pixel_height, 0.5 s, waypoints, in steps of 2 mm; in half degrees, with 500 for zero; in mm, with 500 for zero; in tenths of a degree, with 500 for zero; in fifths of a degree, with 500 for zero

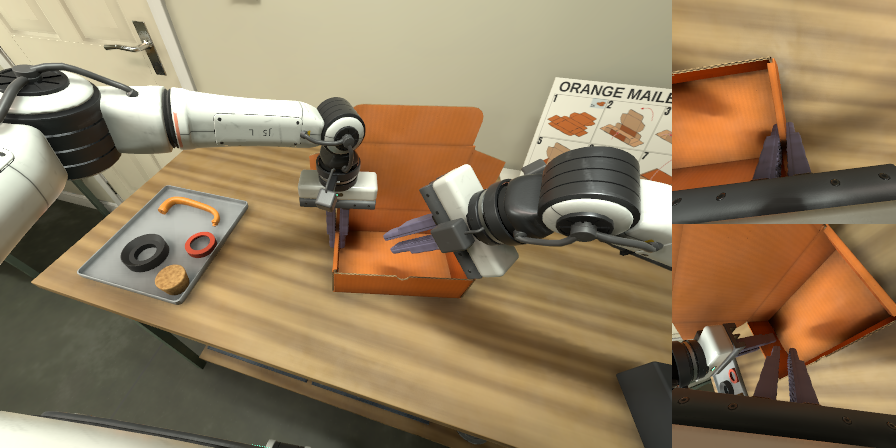R 101 364 284, -43 80 43, 49 60 -63, 13. L 3 458 358, 0 100 0, -100 0 6, 8. Base. Head 9 49. Camera 1297, 0 75 66, 100 0 0

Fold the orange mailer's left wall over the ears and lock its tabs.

R341246454503513512488 L336241416500500500496 B500500500 E500500
